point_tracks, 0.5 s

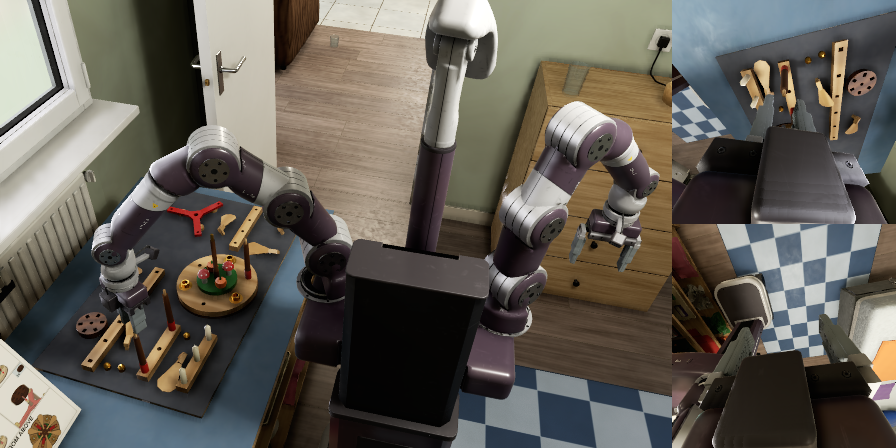R 587 81 1273, -5 76 65, 98 17 -13, 94. L -434 208 1214, -5 76 65, -78 -43 45, 30. Base. Camera 1166, 5 -76 -65
0: (616.0, 218.0, 1.196)
1: (570.1, 254.3, 1.281)
2: (622.7, 263.5, 1.266)
10: (121.3, 281.6, 1.136)
11: (125.3, 314.3, 1.225)
12: (139.7, 326.2, 1.203)
base: (0.000, 0.000, 0.000)

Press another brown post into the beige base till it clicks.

0: (615.9, 217.9, 1.196)
1: (570.1, 254.3, 1.281)
2: (622.6, 263.4, 1.266)
10: (120.9, 287.1, 1.141)
11: (124.4, 319.6, 1.230)
12: (138.8, 331.5, 1.208)
